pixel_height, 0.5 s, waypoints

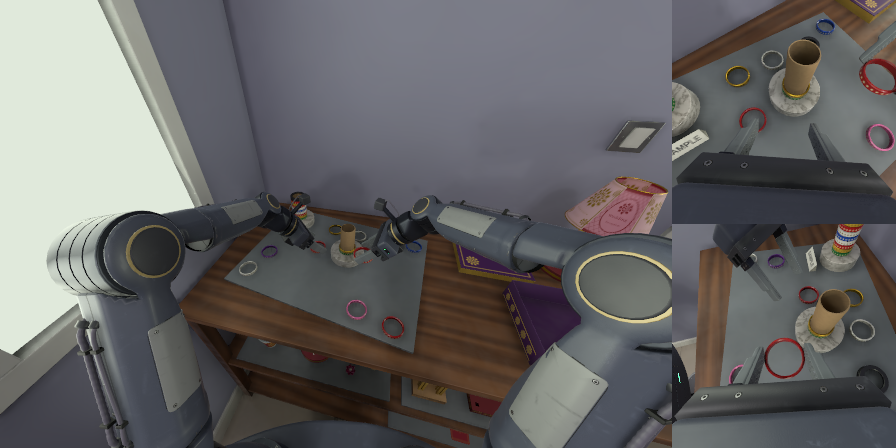R 79 462 457, -60 76 25, 39 0 92, 56. L -63 492 530, 54 78 31, 49 1 -87, 72. Base. Camera 598, 0 62 79, 100 0 0

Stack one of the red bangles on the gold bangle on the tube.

R350219184500503500490 L279250081492465509500
